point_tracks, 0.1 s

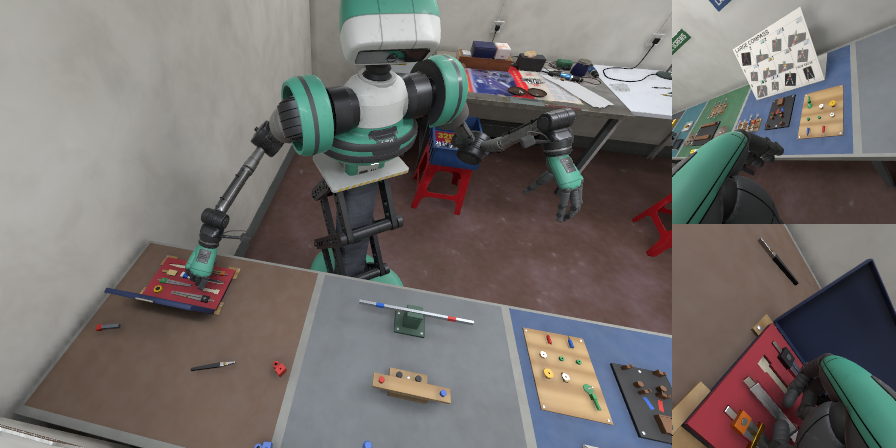R -426 183 984, -31 61 73, -13 74 -66, 6, tips 18 32 106, 18 62 108, 6 43 74, -10 40 66, -21 39 60. L 582 -57 837, -2 67 74, -40 -68 61, 96, tips 15 12 123, 21 -106 124, 4 -106 125, -13 -107 122, -28 -104 102. Base. Camera 1659, 2 -67 -74
0: (205.2, 260.0, 0.896)
1: (206.9, 275.4, 0.993)
2: (203.7, 282.2, 0.975)
3: (0.018, 0.032, 0.106)
4: (0.018, 0.062, 0.108)
5: (0.006, 0.043, 0.074)
6: (-0.010, 0.040, 0.066)
7: (-0.021, 0.039, 0.060)
10: (569.0, 168.0, 0.748)
11: (526.9, 189.9, 0.873)
12: (561.1, 216.6, 0.802)
13: (0.015, 0.012, 0.123)
14: (0.021, -0.106, 0.124)
15: (0.004, -0.106, 0.125)
16: (-0.013, -0.107, 0.122)
17: (-0.028, -0.104, 0.102)
base: (0.000, 0.000, 0.000)

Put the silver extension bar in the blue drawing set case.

0: (204.6, 258.9, 0.891)
1: (206.4, 274.6, 0.988)
2: (203.2, 281.3, 0.971)
3: (0.018, 0.031, 0.106)
4: (0.018, 0.061, 0.108)
5: (0.006, 0.044, 0.074)
10: (569.0, 168.0, 0.748)
11: (526.9, 189.9, 0.872)
12: (561.1, 216.7, 0.802)
